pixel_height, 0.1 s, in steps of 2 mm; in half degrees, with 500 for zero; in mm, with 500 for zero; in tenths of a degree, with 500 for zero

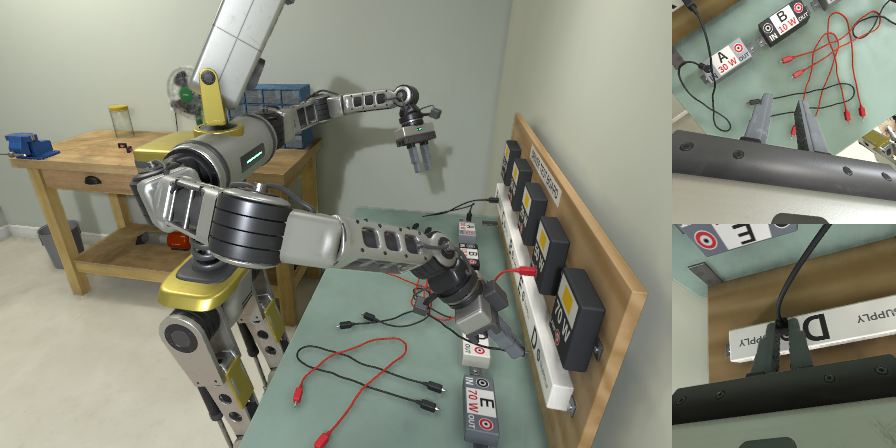R 273 479 512, 66 73 -16, 24 0 97, 12. L 242 392 1151, 22 90 -38, -86 0 -51, 27. Base. Camera 1474, -1 44 90, 100 3 0

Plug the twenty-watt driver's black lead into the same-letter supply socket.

R512345497500500500488 L422166541
